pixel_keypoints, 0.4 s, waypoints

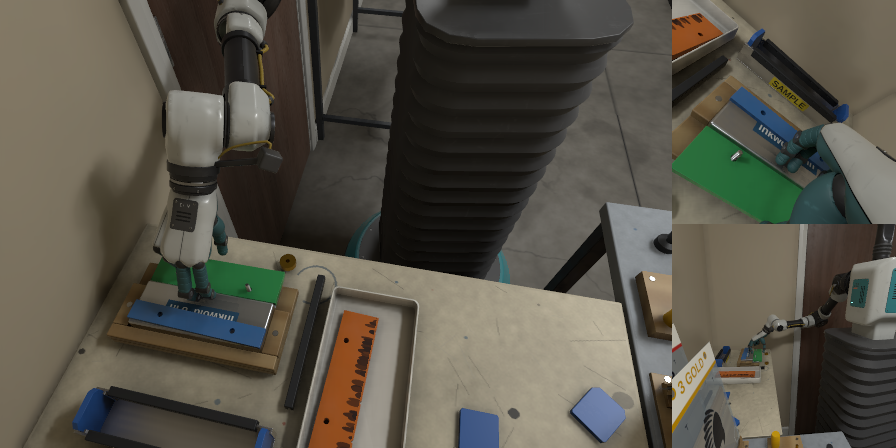R -184 69 633, 0 56 83, -21 81 -54, 58, tips 15 10 125, 25 83 126, 6 83 125, -10 43 57, -22 42 51. Base. Camera 610, -2 -57 -82

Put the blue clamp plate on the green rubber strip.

R352495490385529494365601489t500499500i500503500m500502500r500499506l500498505 B500500500
